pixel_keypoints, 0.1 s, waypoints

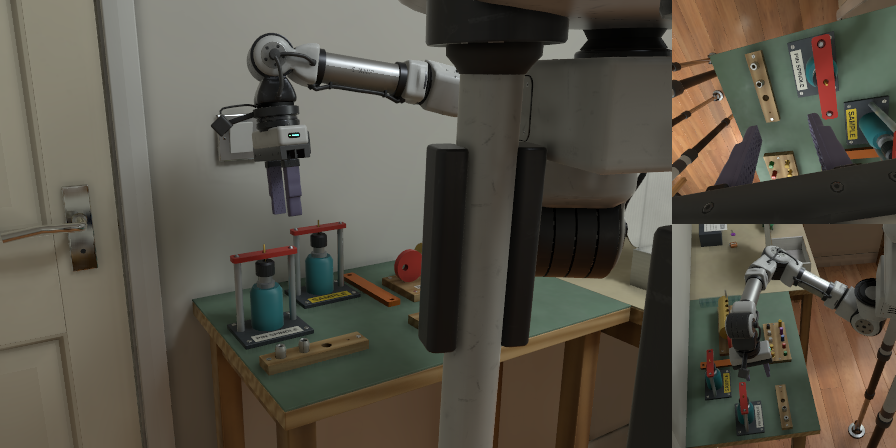R -77 -26 906, 9 99 13, -47 -7 88, 50. Base. Camera 420, -1 -97 -25

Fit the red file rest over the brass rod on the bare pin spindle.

done
